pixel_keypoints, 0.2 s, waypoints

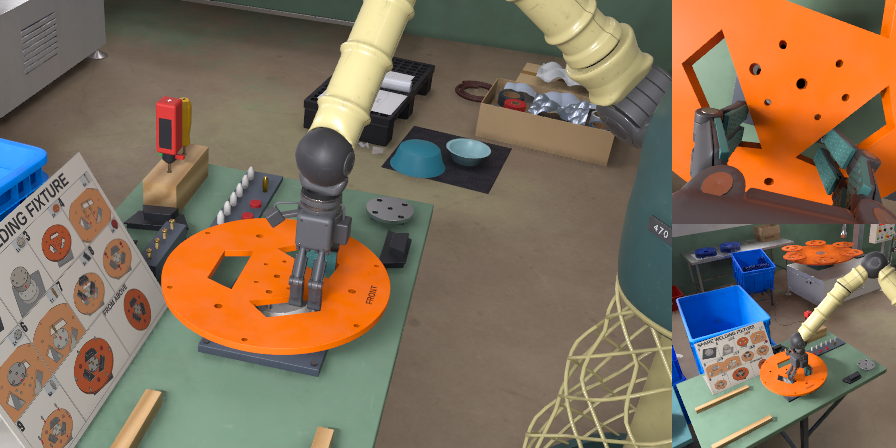R -37 98 1411, -9 86 51, 22 -48 85, 92. Base. Camera 911, 9 -86 -51

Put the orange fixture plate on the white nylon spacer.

R485494499470614503484564497 B500500500
